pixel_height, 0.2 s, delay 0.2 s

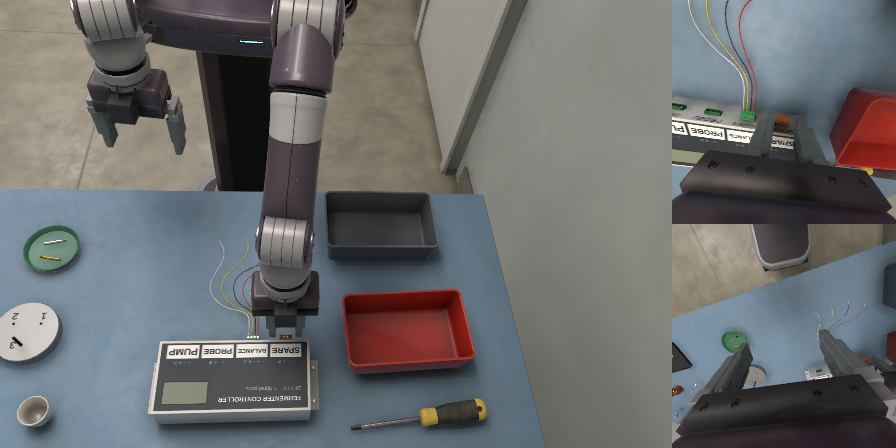R -240 634 570, 0 100 0, 100 0 -7, 94. L -14 805 347, 1 100 -9, 100 -1 5, 30. Camera 868, 7 83 56, 100 -8 0

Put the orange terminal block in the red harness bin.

R144138234 L284331039500499500500
